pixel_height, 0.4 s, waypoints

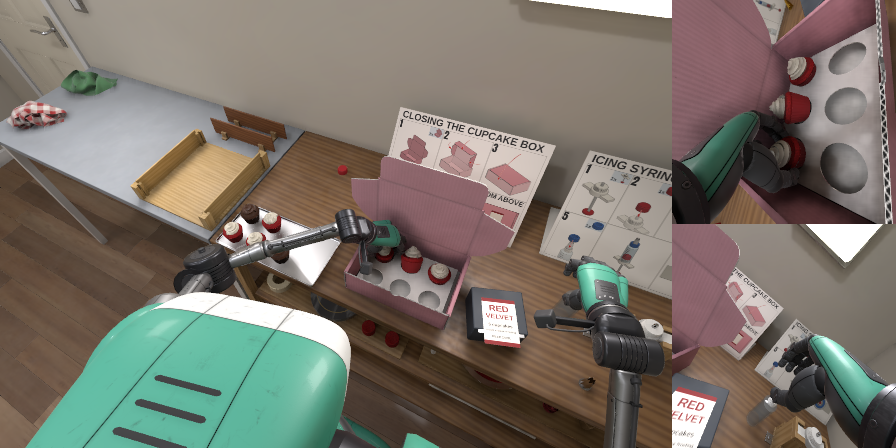R 416 673 343, 14 90 41, 29 -44 85, 34, tips 15 23 125, 21 71 125, 4 71 125, -12 72 122, -28 74 110. L 76 867 564, -6 97 22, -98 0 -22, 48, tips 15 -16 124, 23 -78 125, 6 -80 125, -10 -42 59, -22 -41 53. Base. Camera 913, -5 79 61, 100 7 0

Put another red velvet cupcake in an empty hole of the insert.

R569284240500500500501t500500500i500500500m500500500r500500500l500500500 L383251043500500500504t500502500i500498500m500499500r500500500l500500500 B500500500
